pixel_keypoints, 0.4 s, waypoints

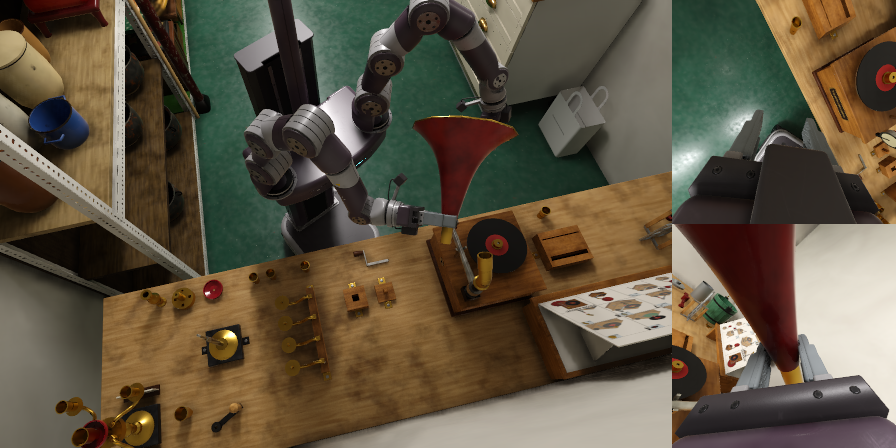R 275 -7 930, 93 13 -35, -36 5 -93, 39. L 488 -263 1210, 31 60 73, -46 77 -44, 58. Base. Camera 1289, -5 -40 -92

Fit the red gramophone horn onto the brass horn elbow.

R599508526650502509648518527 L655324500 B500500500
